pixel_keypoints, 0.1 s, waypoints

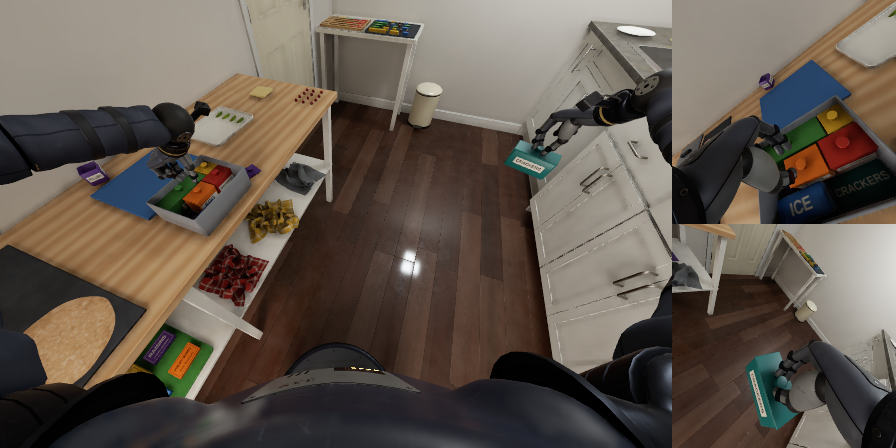R 574 -211 623, 0 58 81, -3 -81 58, 13, tips 15 34 125, 23 61 125, 7 63 125, -10 43 56, -22 42 51. L -423 -133 638, 0 56 83, 95 25 -17, 26, tips 15 -26 124, 23 -67 126, 7 -68 126, -10 -40 66, -21 -39 59. Base. Camera 572, 0 -57 -82

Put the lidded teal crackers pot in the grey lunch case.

R741319500705388506701382494t501510497i499494498m500497499r500499500l500500500 L325375501360433499344426502t500499500i500500500m500499500r500500500l500500500 B498500561
